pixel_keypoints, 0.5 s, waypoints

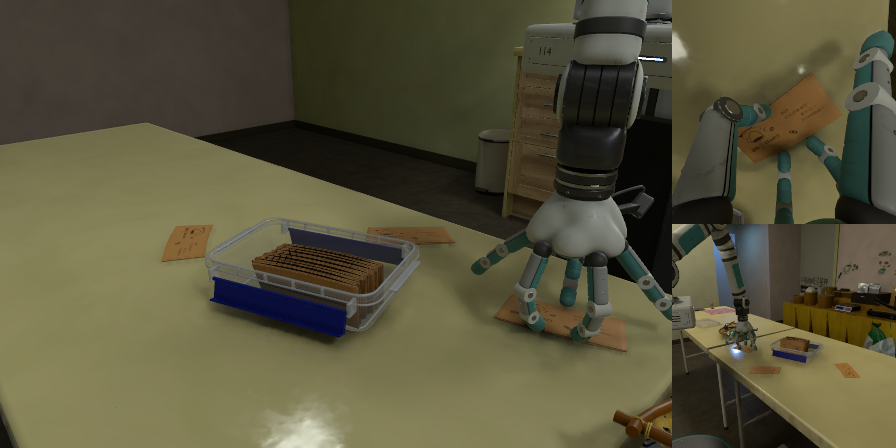R 269 103 620, 2 92 38, -51 34 -79, 59, tips 0 -38 147, 110 -36 132, 22 30 147, -22 31 147, -112 -37 129. Camera 357, -3 -92 -38

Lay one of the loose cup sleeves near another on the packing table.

R739488501730600514716660485t500489500i503499497m507509500r493509500l499500499
